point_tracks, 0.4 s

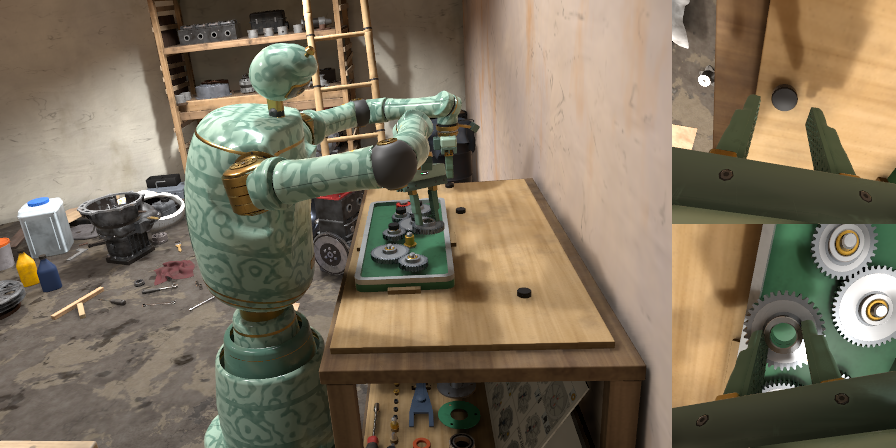R 214 -14 1360, 18 97 14, -94 21 -28, 33. L 359 -165 1833, 11 93 36, -13 38 -92, 44. Base. Camera 617, -11 -93 -36
0: (417.9, 166.6, 1.343)
1: (436.1, 214.9, 1.367)
2: (416.0, 219.6, 1.352)
10: (446.8, 133.5, 1.789)
11: (449.0, 173.8, 1.804)
12: (448.1, 167.9, 1.862)
base: (0.000, 0.000, 0.000)

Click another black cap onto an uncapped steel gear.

0: (403.5, 165.8, 1.364)
1: (420.0, 213.5, 1.388)
2: (404.4, 217.5, 1.374)
10: (446.7, 140.8, 1.797)
11: (448.9, 180.8, 1.811)
12: (448.0, 174.7, 1.869)
